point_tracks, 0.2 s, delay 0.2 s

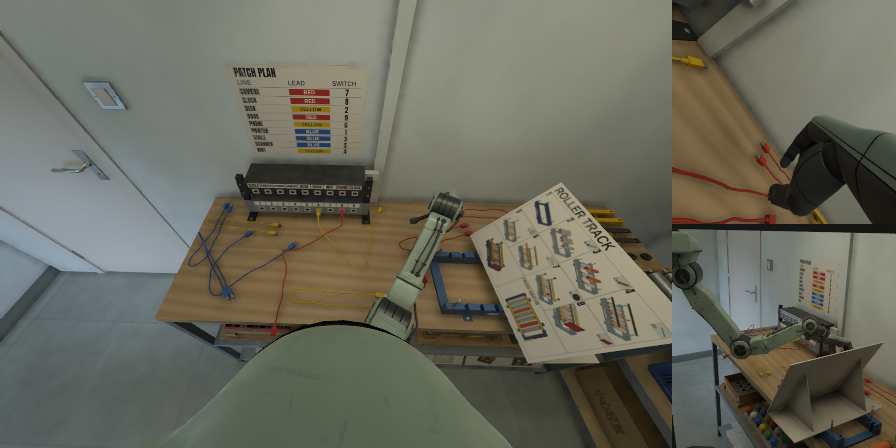R 408 -35 881, 48 49 73, 11 -86 50, 16, tips 20 31 148, 20 81 150, 8 52 89, -13 48 80. Base. Head 2 51. Camera 769, 0 -63 -78
0: (437.9, 195.5, 0.794)
1: (443.7, 217.7, 0.872)
2: (442.5, 209.8, 0.890)
3: (0.020, 0.031, 0.148)
4: (0.020, 0.081, 0.150)
5: (0.008, 0.052, 0.089)
6: (-0.013, 0.048, 0.080)
base: (0.000, 0.000, 0.000)
head: (0.042, 0.890)

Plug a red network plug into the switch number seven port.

0: (449.1, 200.8, 0.790)
1: (458.1, 218.9, 0.868)
2: (453.7, 211.1, 0.888)
3: (0.020, 0.032, 0.149)
6: (-0.013, 0.048, 0.079)
